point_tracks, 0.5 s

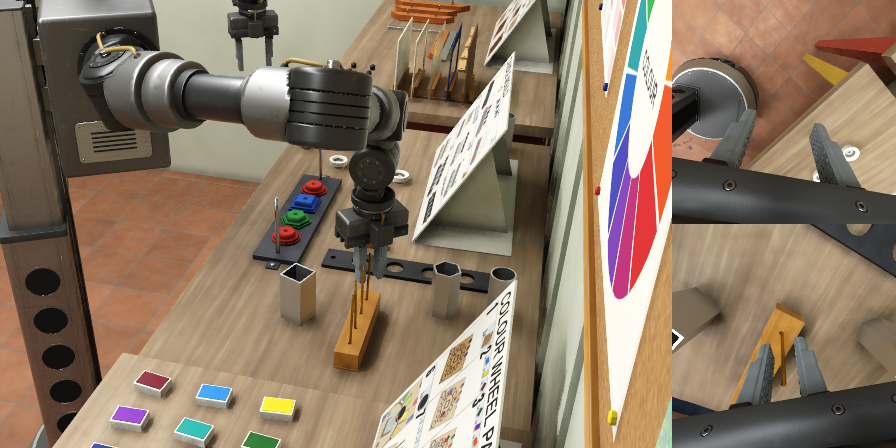R 56 81 1351, -2 86 52, 91 -20 37, 22. L -192 -379 1919, -1 85 52, 96 -13 24, 56. Base. Camera 860, 2 -85 -52
0: (371.5, 209.2, 1.289)
1: (357.1, 274.3, 1.343)
2: (379.5, 268.6, 1.359)
10: (251.6, 12.8, 1.857)
11: (269.5, 61.6, 1.928)
12: (237.9, 64.3, 1.910)
base: (0.000, 0.000, 0.000)

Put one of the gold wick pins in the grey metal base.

0: (370.8, 218.7, 1.298)
1: (356.7, 282.9, 1.352)
2: (379.0, 277.1, 1.368)
10: (251.6, 12.9, 1.857)
11: (269.5, 61.6, 1.928)
12: (237.9, 64.4, 1.910)
